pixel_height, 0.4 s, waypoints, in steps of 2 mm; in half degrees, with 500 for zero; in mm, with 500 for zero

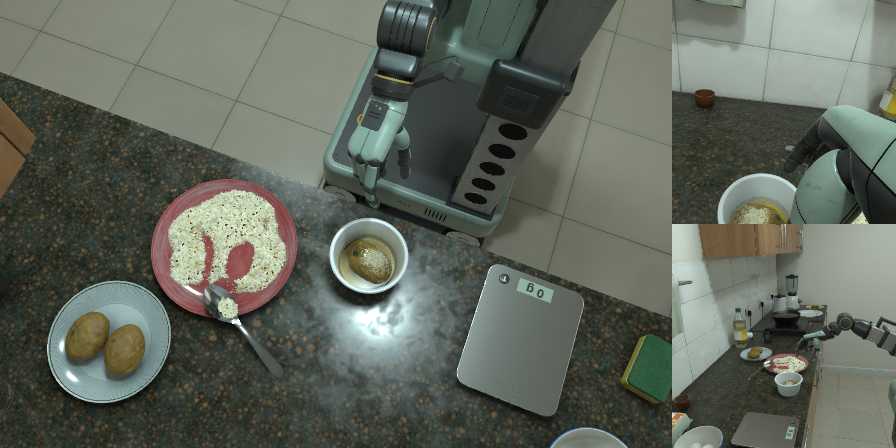R 91 884 395, 22 89 -40, -65 -17 -74, 39, tips 15 10 124, 15 84 125, 6 43 74, -10 40 66. Camera 1978, 1 94 35, 100 -1 0

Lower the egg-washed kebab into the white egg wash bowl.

R390180548498500499500t500500500m500500500r500500500
